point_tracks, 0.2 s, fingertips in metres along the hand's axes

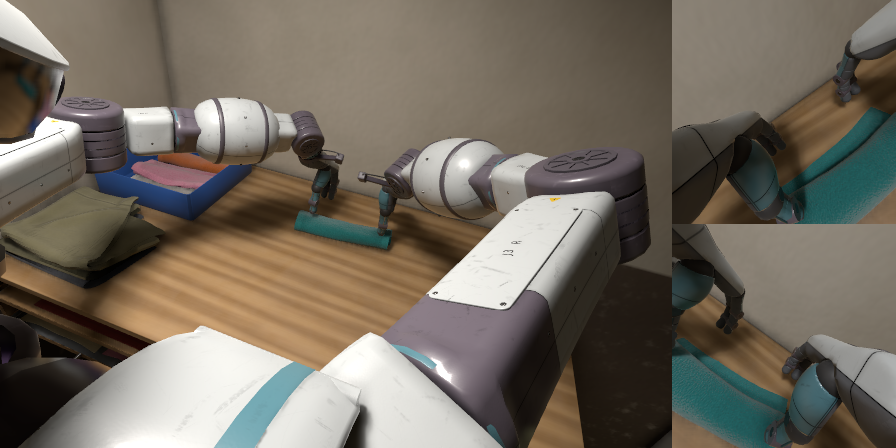R 134 -20 1103, -13 76 64, 21 -61 76, 87, tips 21 4 153, 30 112 155, 6 112 154. L -41 -70 1153, -13 86 50, -38 42 -82, 88, tips 22 -4 153, 30 -112 155, 6 -112 154. Base. Camera 683, 9 -81 -58
0: (392.9, 180.3, 1.026)
1: (380.9, 227.7, 1.062)
2: (385.3, 204.8, 1.144)
3 thumb: (0.021, 0.004, 0.153)
4 index: (0.030, 0.112, 0.155)
5 middle: (0.006, 0.112, 0.154)
10: (325.7, 160.5, 1.093)
11: (312.8, 206.2, 1.109)
12: (328.1, 192.3, 1.197)
13 thumb: (0.022, -0.004, 0.153)
14 index: (0.030, -0.112, 0.155)
15 middle: (0.006, -0.112, 0.154)
base: (0.000, 0.000, 0.000)

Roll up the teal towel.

0: (395.1, 179.4, 1.023)
1: (383.3, 227.2, 1.058)
2: (386.0, 203.8, 1.141)
10: (325.3, 159.5, 1.081)
11: (312.9, 205.7, 1.103)
12: (327.3, 189.8, 1.190)
13 thumb: (0.022, -0.004, 0.154)
